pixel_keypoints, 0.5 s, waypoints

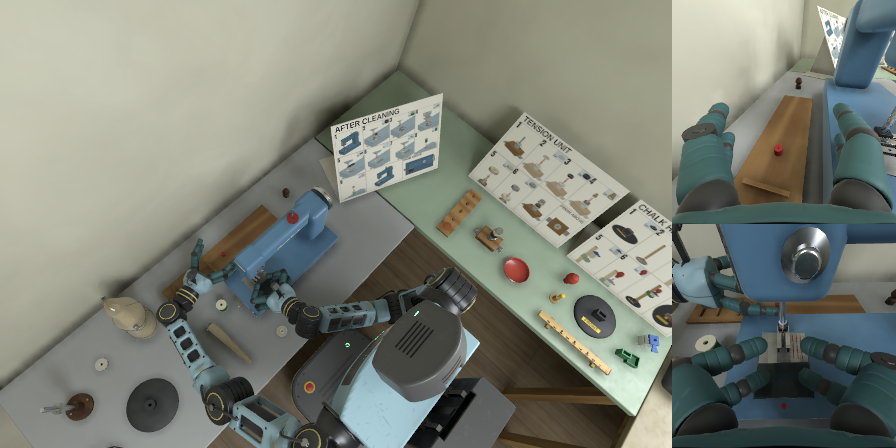R -226 176 1205, -69 -41 60, 68 -64 35, 27, tips 19 -22 109, 19 22 109, -19 22 109, -19 -23 109. L -366 96 1229, 44 -74 51, 88 46 -8, 110, tips 19 60 133, 19 -66 131, -19 -66 131, -19 68 130. Base. Camera 1290, 12 -38 -92

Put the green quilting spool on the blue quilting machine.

R456626496423610492435588496t500497500i500503500m500502500r500498500 L357597480396560488364537485t500493498i500512500m500511500r500485501 B500500500
